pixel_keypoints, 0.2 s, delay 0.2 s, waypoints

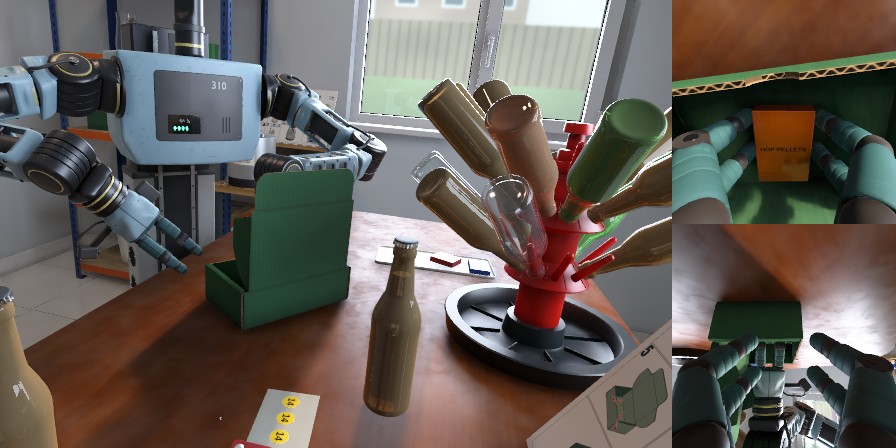R -260 46 739, 50 58 64, -63 -27 73, 46, tips 19 -31 131, 19 31 131, -19 31 131, -19 -31 131. L -116 122 845, -7 95 29, 85 -9 51, 51, tips 18 33 131, 19 -34 131, -19 -34 131, -19 33 131. Base. Camera 1136, 7 -96 -29

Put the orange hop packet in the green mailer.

R287474501352550497337530503t500500500i500501500m500501500r500499500 L441503500460587506415599493t500511500i500489500m500489500r500511500 B500500500
